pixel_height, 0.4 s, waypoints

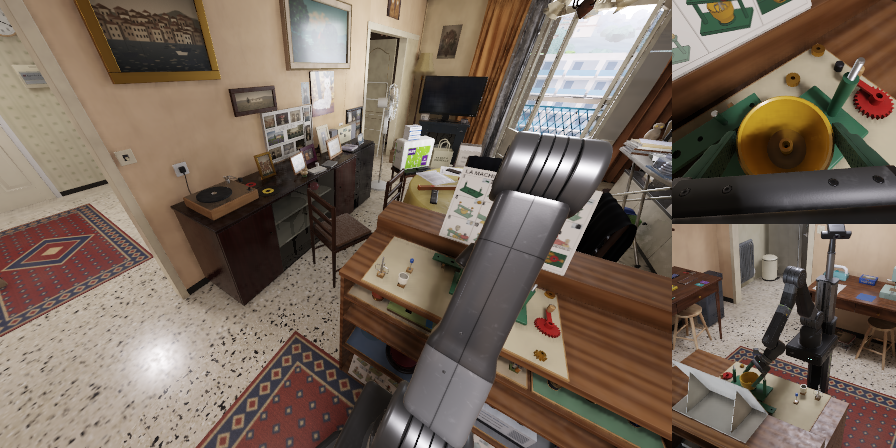R 530 601 520, 66 70 27, 38 0 -93, 110. Base. Camera 687, 0 57 82, 100 0 0

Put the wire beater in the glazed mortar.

R494273126500500499500 B500500500
